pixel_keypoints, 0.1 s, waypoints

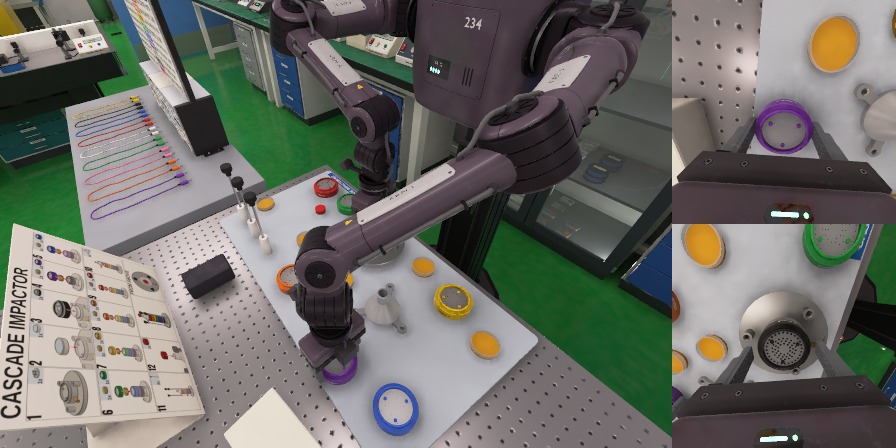R 94 4 802, 7 71 70, 66 -56 50, 89. L 2 263 622, 7 71 70, 77 -48 41, 77. Base. Camera 652, -7 -71 -70

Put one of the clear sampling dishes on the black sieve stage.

R528422466517499475539469464 L495657501517679498482724504 B500500500
